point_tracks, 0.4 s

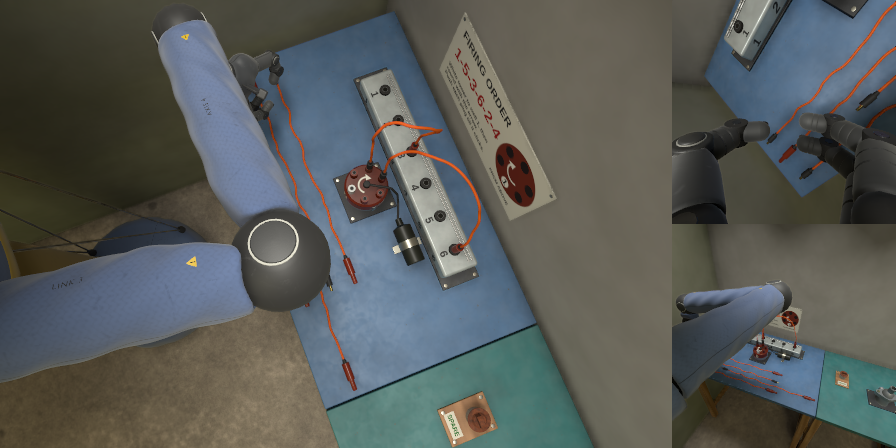R -153 -311 1027, 39 -10 92, -46 84 29, 33, tips 0 -28 158, 15 27 160, -15 27 160. Base. Camera 1121, 0 -18 -98
0: (239.8, 81.0, 0.917)
1: (274.5, 80.4, 1.020)
2: (265.2, 101.1, 1.035)
3: (0.000, -0.028, 0.158)
4: (0.015, 0.027, 0.160)
5: (-0.015, 0.027, 0.160)
base: (0.000, 0.000, 0.000)

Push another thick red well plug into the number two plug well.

0: (230.6, 55.9, 0.942)
1: (262.2, 65.5, 1.053)
2: (248.0, 81.9, 1.063)
